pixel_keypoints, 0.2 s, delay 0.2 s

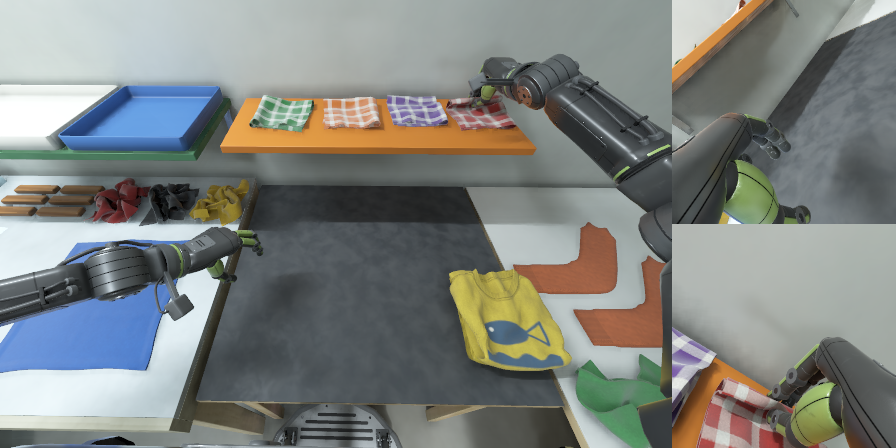R 345 -316 642, 2 13 99, 4 -99 13, 0, tips 15 31 124, 24 45 124, 5 46 125, -10 43 56, -22 42 51. L -199 85 562, 19 45 87, -60 76 -26, 60, tips 15 -9 125, 23 -84 125, 6 -84 125, -10 -40 66, -22 -39 59. Base. Camera 610, 0 -66 -75

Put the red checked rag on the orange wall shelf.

R667253503637313503637301503t501506499i500511502m501510500r500498505l500498504 L374525500396577502419538499t500500500i501499500m500500500r500500500l500500501 B500500500
